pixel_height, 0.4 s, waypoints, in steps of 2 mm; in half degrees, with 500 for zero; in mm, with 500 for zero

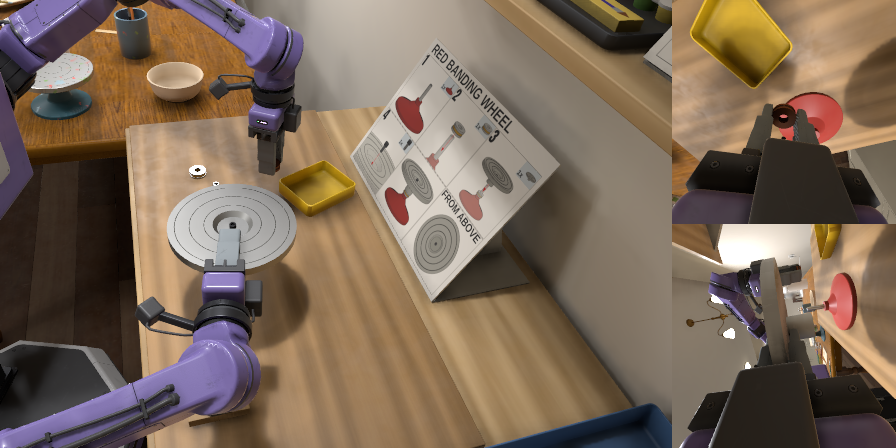R -98 564 574, -7 -1 100, -1 100 1, 16. L -64 607 832, -1 100 0, -25 0 -97, 30. Camera 1551, 6 67 74, 100 -8 0

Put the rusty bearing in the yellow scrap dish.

R229242495502500500484 L314170445500486499470
